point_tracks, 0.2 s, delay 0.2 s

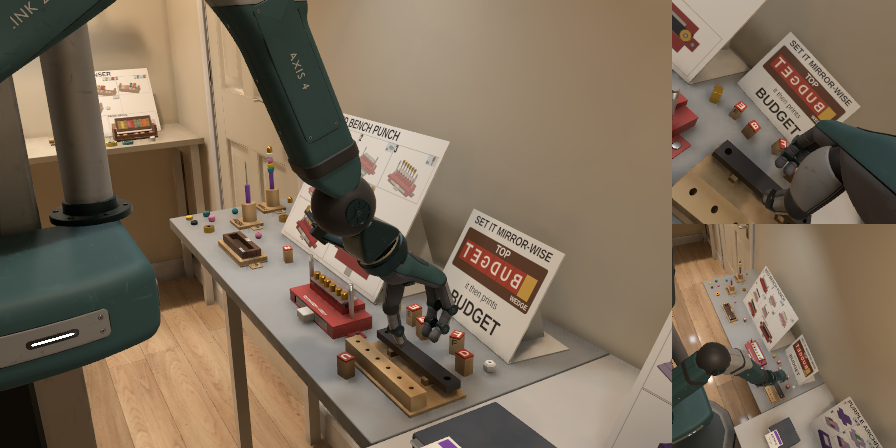R 109 150 851, 3 95 32, 89 -17 43, 30, tips 15 24 124, 21 70 126, 4 70 125. Base. Camera 474, -3 -95 -32
0: (415.4, 250.5, 0.813)
1: (399.0, 337.0, 0.840)
2: (429.7, 327.9, 0.862)
3: (0.015, 0.024, 0.124)
4: (0.021, 0.070, 0.126)
5: (0.004, 0.070, 0.125)
base: (0.000, 0.000, 0.000)

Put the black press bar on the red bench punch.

0: (415.3, 256.1, 0.816)
1: (399.2, 342.3, 0.843)
2: (429.9, 333.0, 0.865)
4: (0.021, 0.070, 0.125)
